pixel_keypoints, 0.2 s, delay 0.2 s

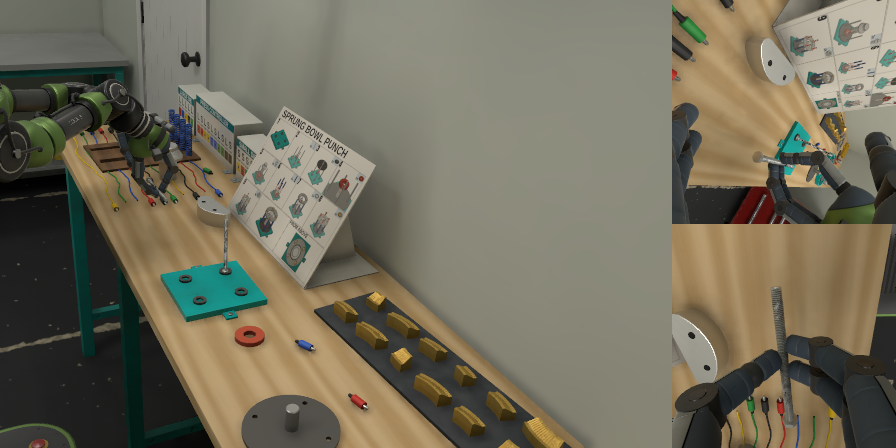R -407 -82 1589, 3 86 51, -86 28 -43, 2, tips 0 -10 144, 12 9 146, -12 9 146. L -442 -184 1686, 68 73 3, 65 -59 -48, 126, tips 0 75 145, 12 -74 147, -12 -74 147. Base. Camera 783, 9 -89 -44

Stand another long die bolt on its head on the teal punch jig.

R313373500325443499318446501t500513494i500488495m500488495 L284331500334356500302413500 B503394499
